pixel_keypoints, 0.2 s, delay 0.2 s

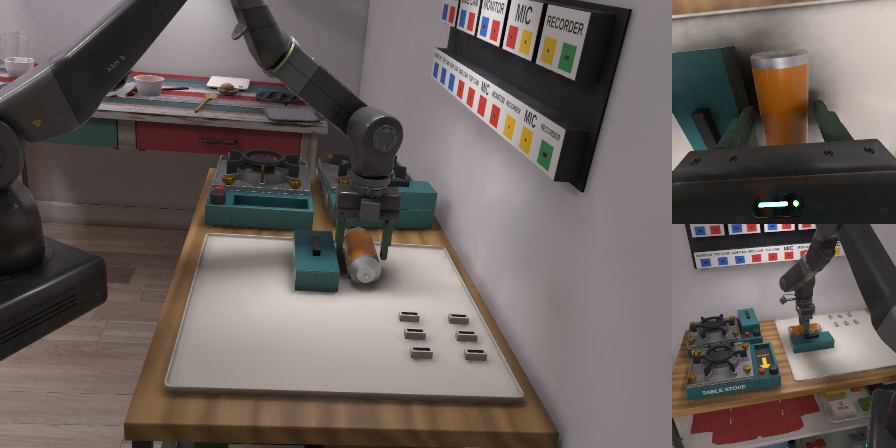R 47 50 1165, -9 92 39, 99 5 11, 72. Base. Camera 532, 10 -92 -39

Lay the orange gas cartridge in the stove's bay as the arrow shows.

R533448500507538501542541498
